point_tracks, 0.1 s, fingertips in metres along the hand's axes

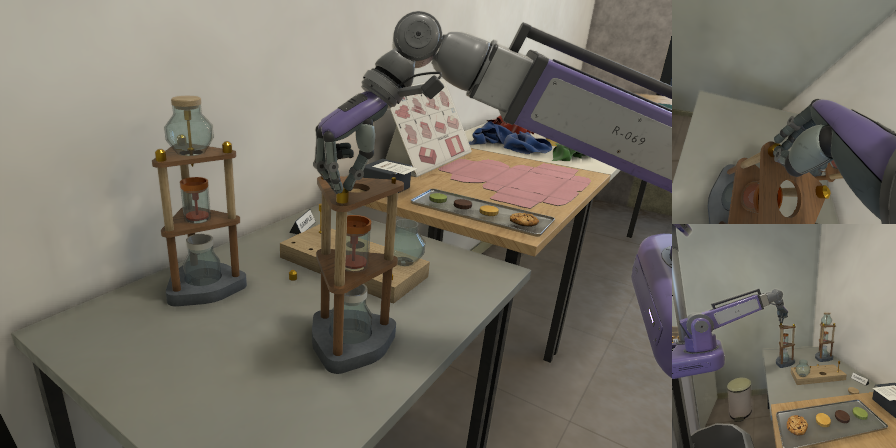R 12 -62 768, -2 92 40, -95 11 -31, 2, tips 16 41 120, 23 59 122, 6 58 123, -9 31 78, -18 32 70. Base. Camera 587, 2 -92 -40
0: (345.0, 101.1, 0.721)
1: (349.9, 181.3, 0.772)
2: (335.8, 182.6, 0.765)
3 thumb: (0.016, 0.041, 0.120)
4 index: (0.023, 0.059, 0.122)
5 middle: (0.006, 0.058, 0.123)
6 ring: (-0.009, 0.031, 0.078)
7 little: (-0.018, 0.032, 0.070)
base: (0.000, 0.000, 0.000)

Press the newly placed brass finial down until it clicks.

0: (345.4, 108.2, 0.725)
1: (349.7, 187.6, 0.776)
2: (337.0, 188.9, 0.769)
3 thumb: (0.016, 0.046, 0.119)
5 middle: (0.006, 0.053, 0.121)
6 ring: (-0.009, 0.030, 0.074)
7 little: (-0.017, 0.032, 0.067)
